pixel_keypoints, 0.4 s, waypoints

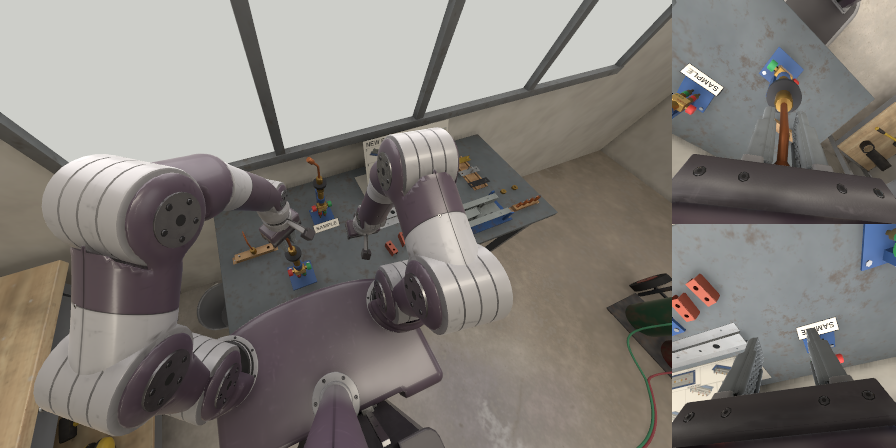R 73 32 799, -7 23 97, -98 19 -11, 51. L -141 55 672, 0 51 86, -63 66 -40, 22. Base. Camera 1725, 0 -50 -86

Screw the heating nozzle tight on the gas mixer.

R526501500 L445494504448525515459526490 B500500500
